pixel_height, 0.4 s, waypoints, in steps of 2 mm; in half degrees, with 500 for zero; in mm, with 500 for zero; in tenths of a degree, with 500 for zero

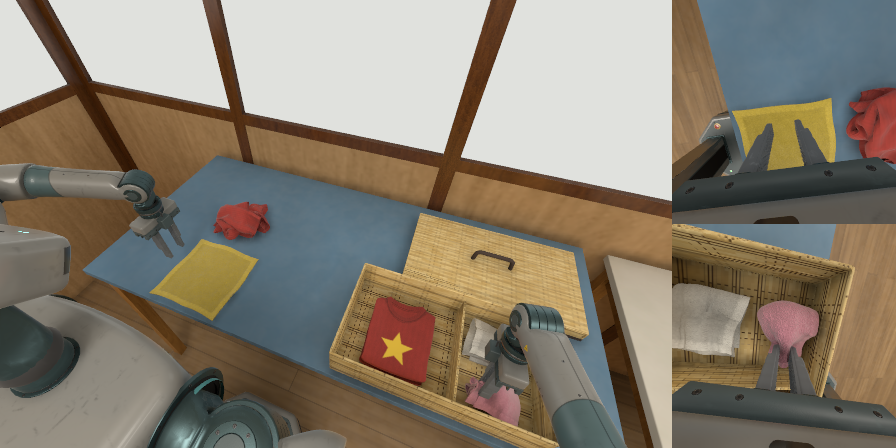R 364 797 220, -6 99 -15, -37 -17 -91, 17. L -522 775 627, 0 100 0, 38 0 93, 40. Base. Camera 1658, 1 72 69, 100 -1 0

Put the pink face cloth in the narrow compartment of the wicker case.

R480387421499500500492 L173247441500502500499 B500500500
